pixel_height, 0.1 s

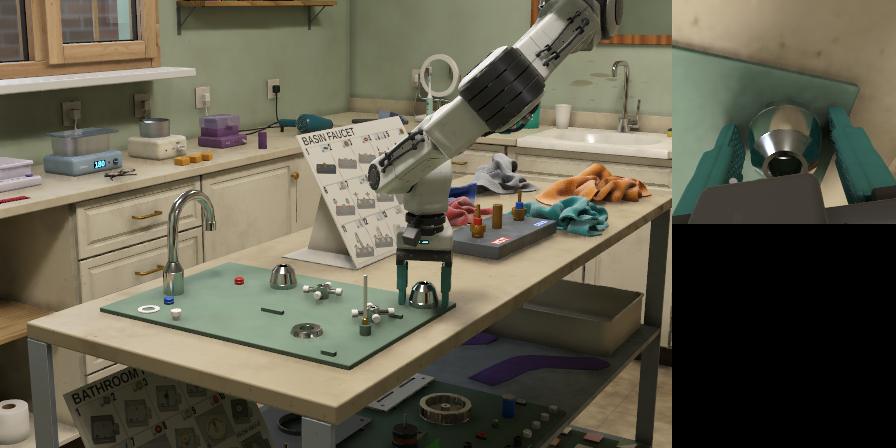R 153 506 1611, 0 100 0, 99 0 -17, 64. Base. Camera 529, 0 23 97, 100 0 0

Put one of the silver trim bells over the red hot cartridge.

R423297022500500500481
